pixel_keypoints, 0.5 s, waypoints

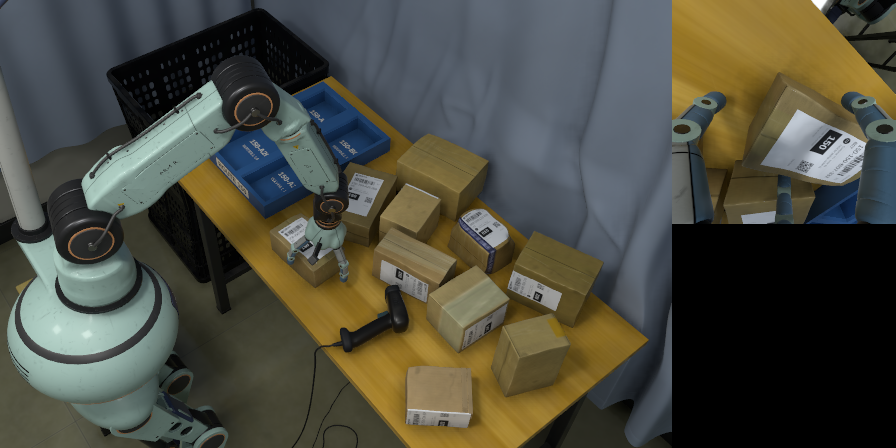R -32 75 1791, -9 57 82, -66 -65 38, 134, tips 0 -75 147, 65 37 147, -65 38 146. Base. Camera 1467, -1 -65 -76

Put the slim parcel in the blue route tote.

R491506499507577502466514498t500506500i495497500m505496500 B500500500
